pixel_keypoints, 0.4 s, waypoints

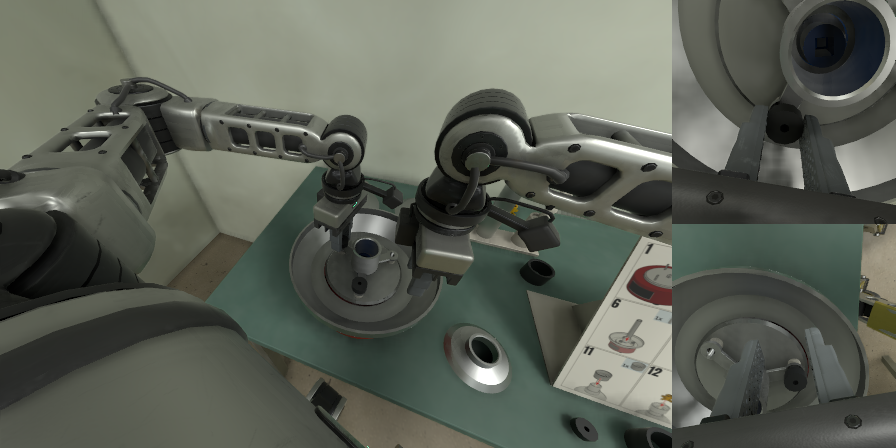R 119 76 332, 0 71 71, -23 69 -69, 34. L 11 33 465, 0 71 71, -53 60 -60, 26. Base. Head 35 45. Camera 487, 0 -71 -71

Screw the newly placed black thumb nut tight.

R605487499 L507454497500523528511523469 B500500500
